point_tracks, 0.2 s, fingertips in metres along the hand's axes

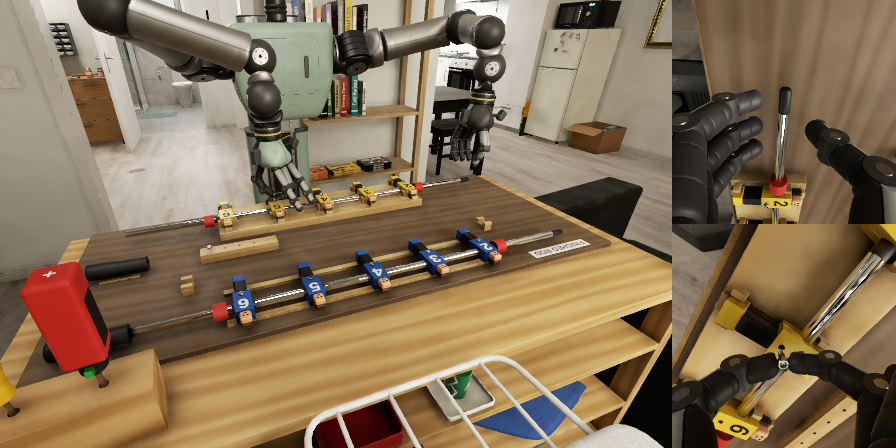R -150 -65 874, 2 88 47, 86 22 -46, 5, tips 0 -13 129, 23 93 137, 0 10 131, -23 91 139. L 376 -188 1005, -6 89 45, 33 44 -84, 34, tips 0 27 145, 23 -25 146, 0 -25 147, -23 -25 146. Base. Camera 424, -2 -88 -47
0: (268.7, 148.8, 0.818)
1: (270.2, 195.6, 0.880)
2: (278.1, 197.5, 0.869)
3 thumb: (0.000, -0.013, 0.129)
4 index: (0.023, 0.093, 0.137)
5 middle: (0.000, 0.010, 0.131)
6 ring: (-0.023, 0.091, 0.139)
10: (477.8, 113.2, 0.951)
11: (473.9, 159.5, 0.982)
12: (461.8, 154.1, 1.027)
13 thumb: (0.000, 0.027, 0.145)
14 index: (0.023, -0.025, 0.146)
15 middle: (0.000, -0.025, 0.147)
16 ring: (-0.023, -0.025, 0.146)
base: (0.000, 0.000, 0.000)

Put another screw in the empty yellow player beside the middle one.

0: (268.9, 150.8, 0.819)
1: (271.2, 197.6, 0.880)
2: (277.5, 199.1, 0.871)
3 thumb: (0.000, -0.010, 0.128)
5 middle: (0.000, 0.006, 0.129)
6 ring: (-0.023, 0.095, 0.135)
10: (477.8, 113.2, 0.951)
11: (473.9, 159.6, 0.982)
12: (461.8, 154.1, 1.027)
15 middle: (0.000, -0.026, 0.147)
16 ring: (-0.023, -0.026, 0.146)
